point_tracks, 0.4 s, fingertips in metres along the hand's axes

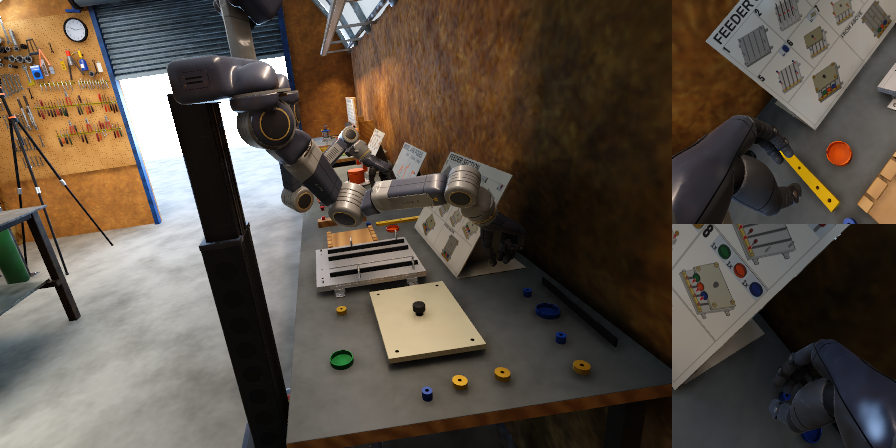R 387 83 905, 14 93 34, 91 -25 34, 13, tips 15 33 124, 24 61 125, 7 61 125, -10 40 66, -21 39 60. L 177 -128 1441, 14 93 33, -95 2 32, 31, tips 15 -23 125, 24 -69 125, 6 -70 126, -10 -41 66, -22 -39 60. Base. Camera 519, -14 -93 -33
0: (497.7, 210.2, 0.864)
1: (491.9, 259.7, 0.899)
2: (502.6, 255.7, 0.910)
3 thumb: (0.015, 0.033, 0.124)
4 index: (0.024, 0.061, 0.125)
5 middle: (0.007, 0.061, 0.125)
6 ring: (-0.010, 0.040, 0.066)
7 little: (-0.021, 0.039, 0.060)
10: (378.5, 157.9, 1.402)
11: (375.0, 189.6, 1.449)
12: (388.3, 188.9, 1.433)
13 thumb: (0.015, -0.023, 0.125)
14 index: (0.024, -0.069, 0.125)
15 middle: (0.006, -0.070, 0.126)
16 ring: (-0.010, -0.041, 0.066)
17 little: (-0.022, -0.039, 0.060)
base: (0.000, 0.000, 0.000)

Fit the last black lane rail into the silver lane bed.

0: (542.6, 217.8, 0.828)
1: (533.5, 268.5, 0.865)
2: (546.9, 265.8, 0.869)
10: (378.6, 157.9, 1.401)
11: (375.0, 189.6, 1.449)
12: (388.4, 188.9, 1.433)
17 little: (-0.021, -0.040, 0.059)
